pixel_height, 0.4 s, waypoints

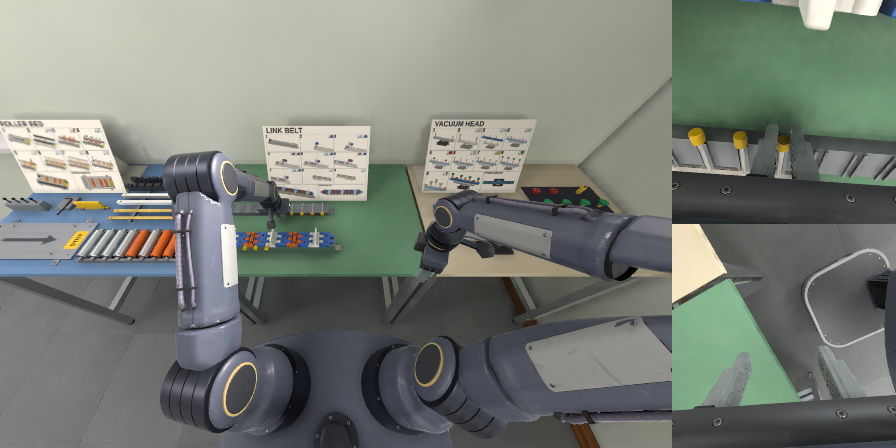R 233 549 274, 0 100 0, -37 0 -93, 67. L -225 713 579, 0 94 34, -100 0 0, 12. Base. Head 0 53. Camera 740, 0 80 60, 100 0 0

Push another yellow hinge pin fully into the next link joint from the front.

R422264191 L278211046500500500488 B500500500 E501499
